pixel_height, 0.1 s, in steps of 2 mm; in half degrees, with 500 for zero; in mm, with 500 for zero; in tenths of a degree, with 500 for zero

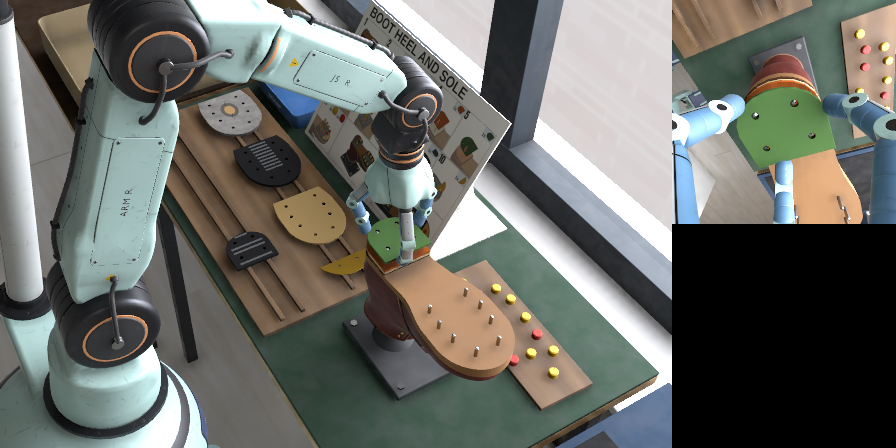R 92 916 870, 1 100 0, 94 -1 -33, 74, tips 0 -45 147, 39 22 146, -39 23 146. Base. Camera 1947, 0 72 70, 100 -1 0

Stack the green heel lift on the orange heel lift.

R395234514500500500485t500510499i490494498m510493498 B500500500
